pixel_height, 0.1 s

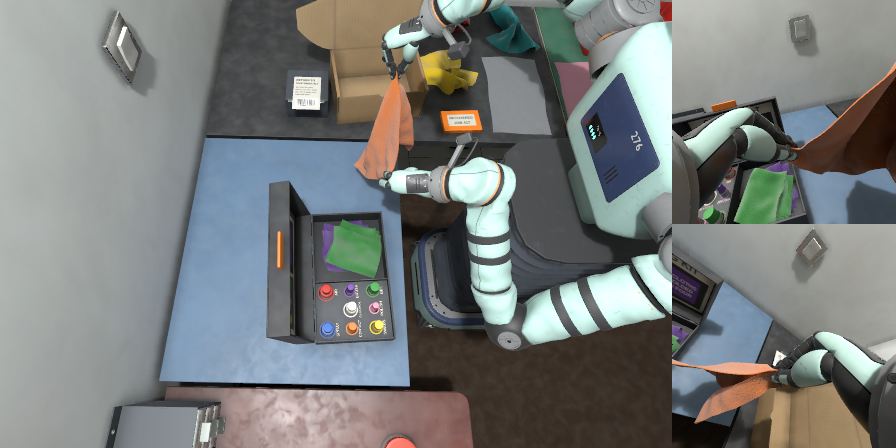R 124 524 533, 6 100 -1, -95 6 30, 0, tips 13 36 105, 18 42 105, 4 38 106. L 120 646 376, -23 81 54, 97 13 22, 0, tips 12 -35 106, 19 -43 106, 6 -40 105. Base. Camera 870, 2 92 39, 100 -2 0

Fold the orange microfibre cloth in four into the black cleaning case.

R399071336500494498500t503526488i498481491m500492495 L393174228490511499500t504471487i496519491m499507496 B500500500
